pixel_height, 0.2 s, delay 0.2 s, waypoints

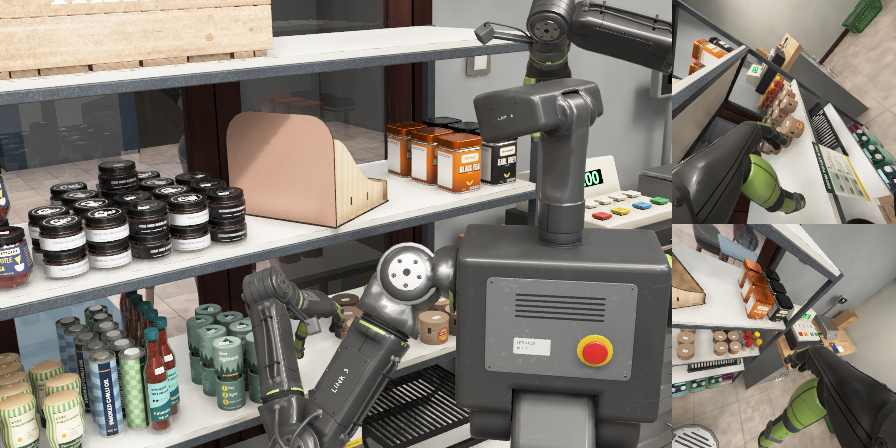R 335 269 1396, 0 100 0, 22 0 97, 96, tips 15 -12 123, 21 106 124, 4 106 125, -13 107 122, -28 104 102. L -55 672 1432, -4 92 39, -75 23 -62, 75, tips 15 -2 125, 23 -92 126, 7 -92 125, -10 -40 66, -21 -39 60. Camera 794, -1 29 96, 100 3 0

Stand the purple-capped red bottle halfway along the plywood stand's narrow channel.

R534128526500500500500 L313343073512477525501t500500500i500500500m500500500r500500500l500500500
